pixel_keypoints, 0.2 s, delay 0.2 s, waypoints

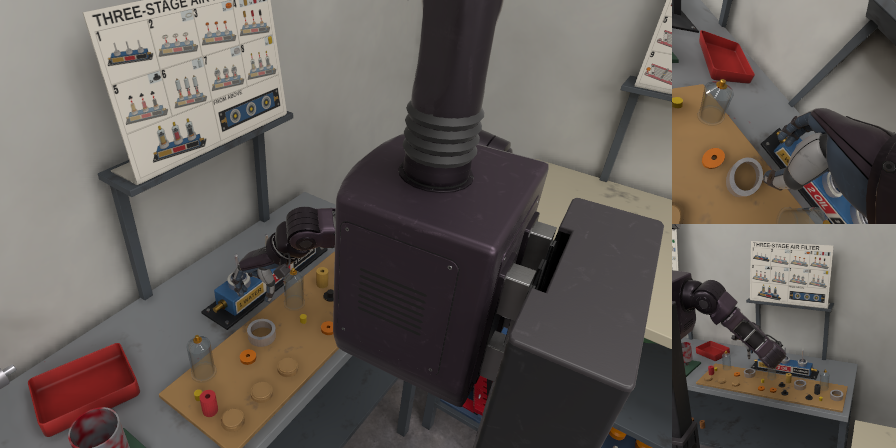R -162 139 1050, -6 84 54, -93 -24 27, 44, tips 12 12 105, 20 68 105, 5 68 106, -8 34 55, -18 33 50. Base. Camera 852, 2 -82 -58

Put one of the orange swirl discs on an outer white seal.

R406603481427675489394665484t500499500i500500500m500499500r500500500l500500500 B501501500
